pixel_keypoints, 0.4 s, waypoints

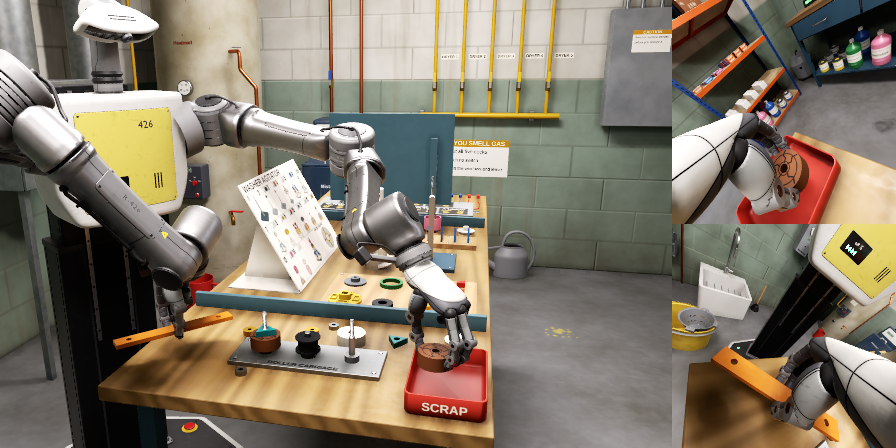R -301 192 1098, 1 96 26, -53 -22 82, 23, tips 15 31 134, 26 69 135, 7 70 135, -11 47 60. L 164 212 965, 0 96 27, -72 -18 67, 48, tips 13 -18 134, 26 -82 135, 7 -83 135, -12 -46 60. Base. Camera 1324, -1 -96 -26

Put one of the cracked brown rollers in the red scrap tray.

R334560500342655506337646495t500520494i499490497m499490496r500499500 L611597488594692482624707495t501478495i499511498m499513497 B500500500
